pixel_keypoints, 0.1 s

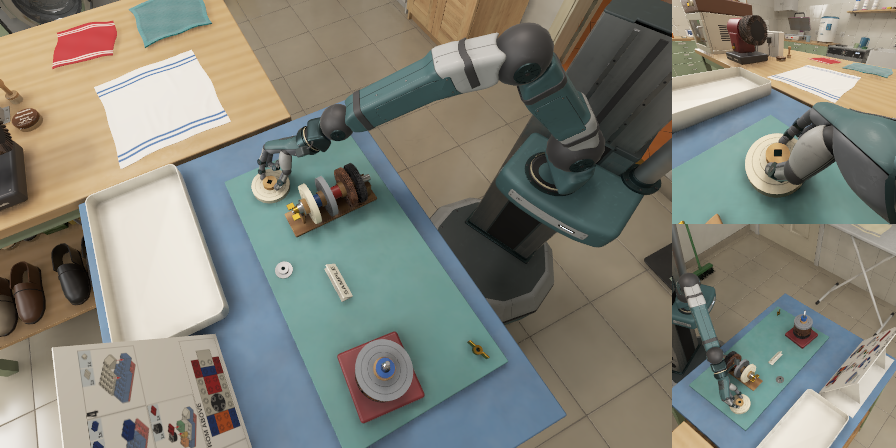R -164 -110 906, -35 79 50, -78 -54 32, 20, tips 15 21 124, 16 68 125, 6 43 69. Base. Camera 1647, -4 -46 -89

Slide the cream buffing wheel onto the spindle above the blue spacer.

R454370517437438504431429500t500504499i500496499m500500501 B500500500
